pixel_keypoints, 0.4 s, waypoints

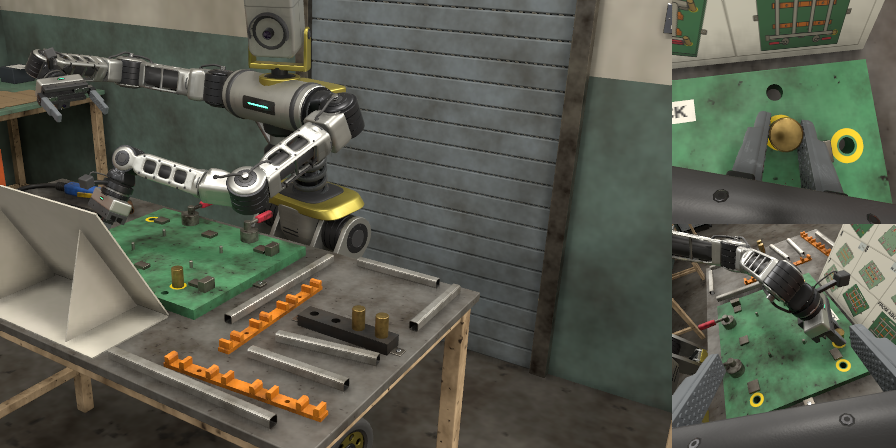R -610 -268 1812, 64 64 -43, -70 25 -67, 110. L -548 47 1701, -41 91 3, -61 -30 74, 24. Base. Camera 726, 2 -93 -36

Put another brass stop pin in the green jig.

R222291500 L279459501255529495259533506 B500500500
